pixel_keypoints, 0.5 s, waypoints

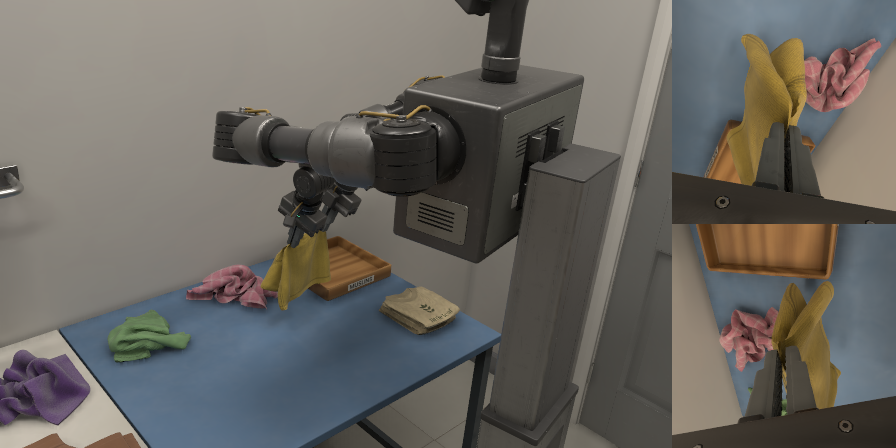R -34 3 1724, -41 77 48, 72 60 -35, 6. L -105 42 1631, -27 70 67, -75 -58 31, 3. Base. Camera 1755, 4 -91 -41

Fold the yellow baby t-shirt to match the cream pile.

R504447498481496500490507498 L466473499453522499457528500 B500500500
